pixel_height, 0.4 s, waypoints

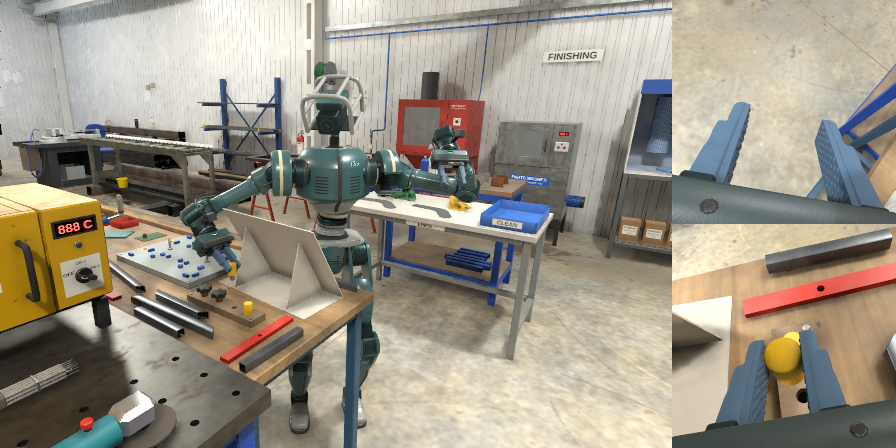R -297 461 1118, 66 61 -45, -56 0 -83, 24. L 367 224 1247, -1 62 -79, -100 -2 0, 49. Base. Camera 619, 1 28 96, 100 -2 0

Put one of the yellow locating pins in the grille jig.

R231265158500500500476 L453181395 B493489484
